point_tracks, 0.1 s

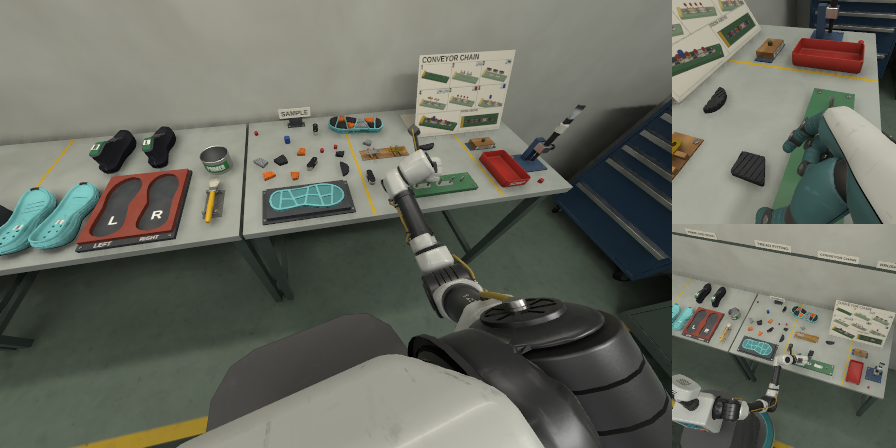R 286 -190 786, -13 -5 99, 98 -17 11, 41, tips 15 9 125, 15 85 125, 6 43 74, -10 40 66, -22 39 59. Base. Camera 601, 1 -57 -82
0: (436.2, 161.2, 0.667)
1: (408.5, 170.0, 0.782)
2: (424.7, 167.5, 0.789)
3: (0.015, 0.009, 0.125)
4: (0.015, 0.085, 0.125)
5: (0.006, 0.043, 0.074)
6: (-0.010, 0.040, 0.066)
7: (-0.022, 0.039, 0.059)
base: (0.000, 0.000, 0.000)

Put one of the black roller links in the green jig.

0: (417.1, 157.1, 0.668)
1: (392.8, 167.8, 0.784)
2: (409.2, 165.3, 0.791)
4: (0.015, 0.086, 0.125)
7: (-0.021, 0.039, 0.059)
